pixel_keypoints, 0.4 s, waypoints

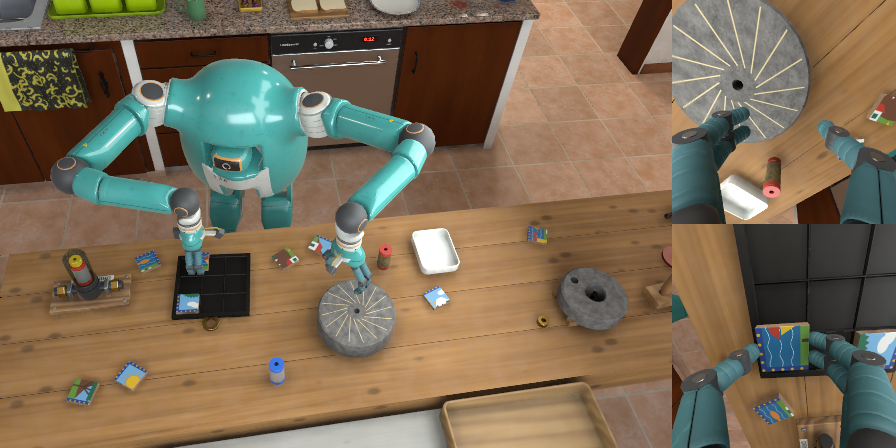R -378 98 1590, -5 64 76, 8 77 -64, 51, tips 0 -35 145, 12 34 147, -12 34 146. L 24 137 1484, -4 64 76, -80 -48 36, 75, tips 0 47 145, 12 -46 147, -12 -46 147. Base. Camera 1338, 4 -64 -76

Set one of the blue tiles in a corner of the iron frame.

R356510500363539497361565503t500510498i500492499m500492499 L573537513554559517579599507t500500500i500500500m500500500 B500500500
